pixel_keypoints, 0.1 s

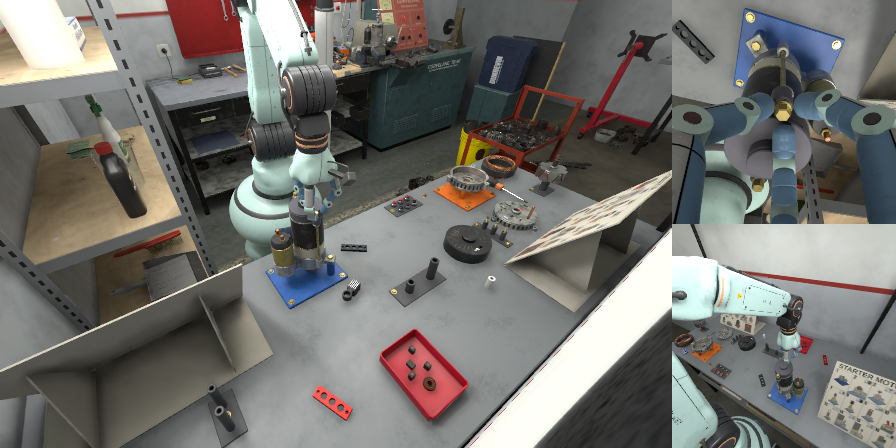R -44 -30 658, 0 76 65, -94 22 -26, 18, tips 0 -17 146, 15 8 146, -15 9 147. Base. Camera 658, -1 -76 -65

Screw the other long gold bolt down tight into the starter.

R476406503485477501473481504t500503500i496498500m504497500
